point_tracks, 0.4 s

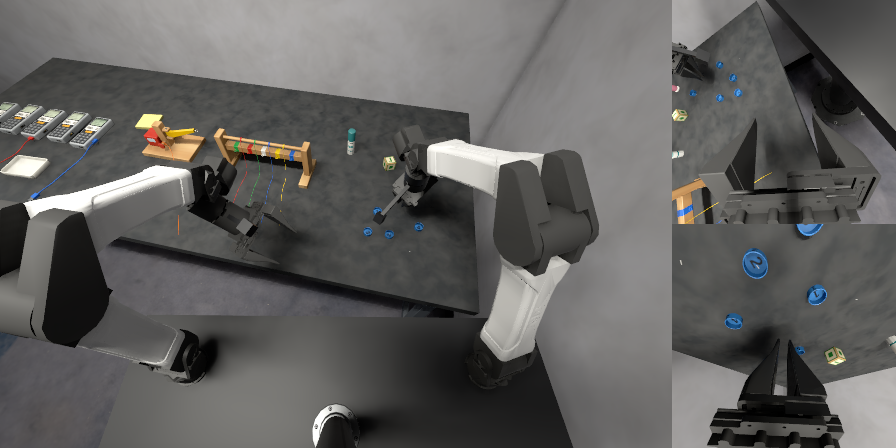R 186 -60 769, 20 16 97, -67 -70 26, 12. L -116 47 594, 65 47 60, -45 87 -21, 75. Camera 691, 0 -52 -85
0: (402.0, 190.0, 0.653)
1: (404.5, 205.6, 0.765)
2: (396.4, 198.1, 0.773)
10: (235.0, 217.9, 0.523)
11: (271.7, 263.9, 0.584)
12: (292.7, 225.6, 0.604)

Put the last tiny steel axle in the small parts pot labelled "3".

0: (408.1, 175.2, 0.676)
1: (407.5, 197.7, 0.785)
2: (401.7, 189.2, 0.795)
10: (235.0, 217.9, 0.523)
11: (271.7, 264.0, 0.584)
12: (292.8, 225.6, 0.604)
